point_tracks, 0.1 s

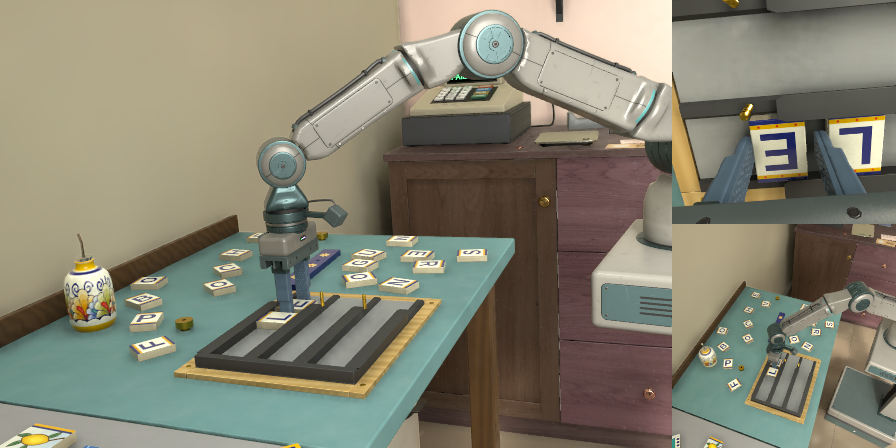R -63 124 1161, 9 97 23, -39 24 -89, 49. Base. Camera 398, -8 -97 -22
0: (286.7, 228.3, 1.134)
1: (303.8, 295.6, 1.191)
2: (284.7, 310.5, 1.130)
base: (0.000, 0.000, 0.000)

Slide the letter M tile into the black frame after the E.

0: (284.0, 229.5, 1.125)
1: (301.1, 297.4, 1.183)
2: (281.8, 312.2, 1.122)
